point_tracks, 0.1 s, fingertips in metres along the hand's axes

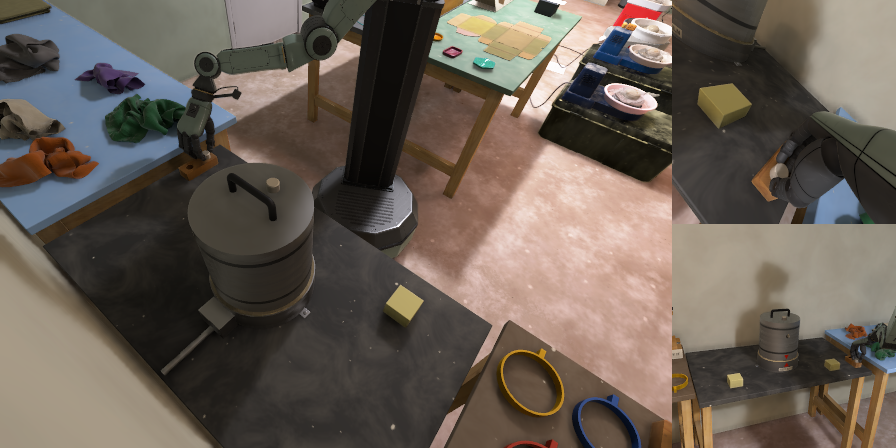R -430 -236 1133, -7 63 77, -40 69 -60, 22, tips 20 33 149, 27 76 150, 5 73 150, -16 70 146. Base. Camera 816, 8 -63 -78
0: (195.2, 119.5, 1.040)
1: (208.0, 147.4, 1.146)
2: (199.9, 154.7, 1.120)
3 thumb: (0.020, 0.033, 0.149)
4 index: (0.027, 0.076, 0.150)
5 middle: (0.005, 0.073, 0.150)
6 ring: (-0.016, 0.070, 0.146)
base: (0.000, 0.000, 0.000)

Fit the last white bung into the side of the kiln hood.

0: (195.2, 119.6, 1.040)
1: (206.5, 148.8, 1.141)
2: (201.6, 153.3, 1.126)
3 thumb: (0.021, 0.042, 0.147)
4 index: (0.027, 0.071, 0.149)
5 middle: (0.005, 0.072, 0.149)
6 ring: (-0.016, 0.069, 0.146)
